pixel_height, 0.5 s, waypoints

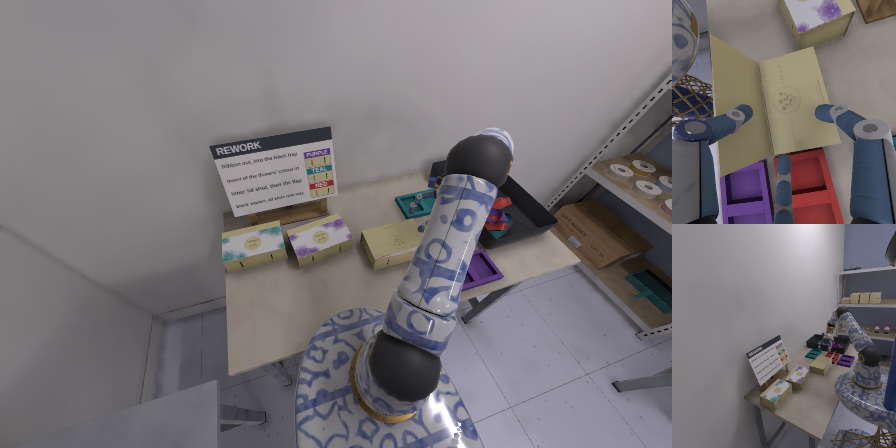R 273 618 502, -57 80 -19, 32 43 84, 80, tips 0 -48 147, 41 24 146, -41 24 146. Base. Camera 774, 0 78 62, 100 0 0

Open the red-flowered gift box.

R428217147504525511501t500500500i500500500m500500500 B500500500
